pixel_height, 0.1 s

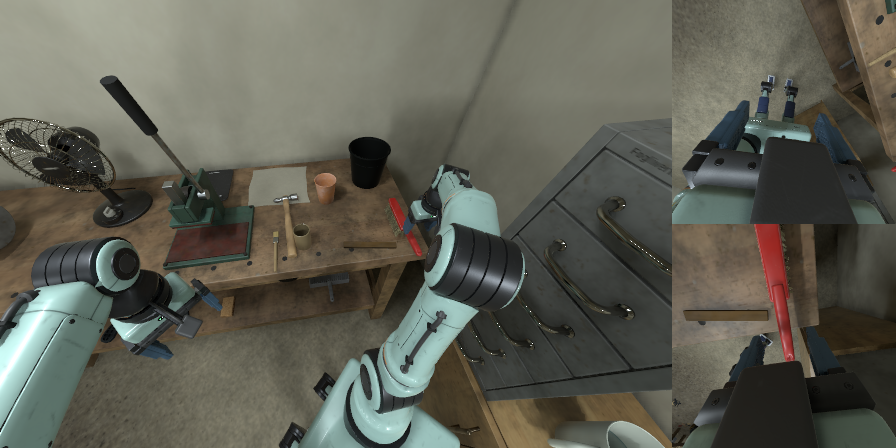R 259 557 450, -3 99 17, 99 0 17, 62. L -276 451 124, 0 100 0, 59 0 81, 94. Camera 684, 0 77 64, 100 0 0

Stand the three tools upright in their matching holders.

R416227126500500500500
